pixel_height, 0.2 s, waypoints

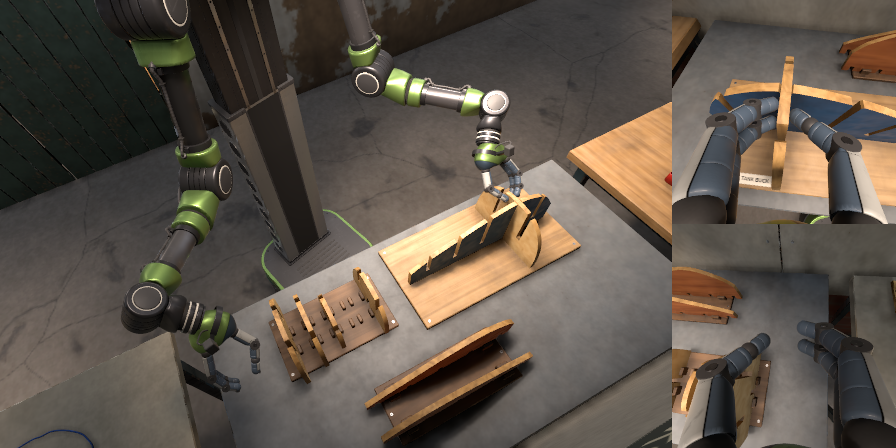R -270 789 177, 42 71 -57, -81 0 -59, 29, tips 0 -24 146, 12 22 147, -12 22 147. L 377 861 642, 41 61 -68, -87 4 -48, 11, tips 0 14 146, 12 -14 147, -12 -14 147. Base. Camera 1044, -9 83 56, 99 11 0

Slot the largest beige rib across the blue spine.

R243374255500500500501t500500500i500500500m500500500 L505184220500500500514t500508499i500492499m500491499 B500500500
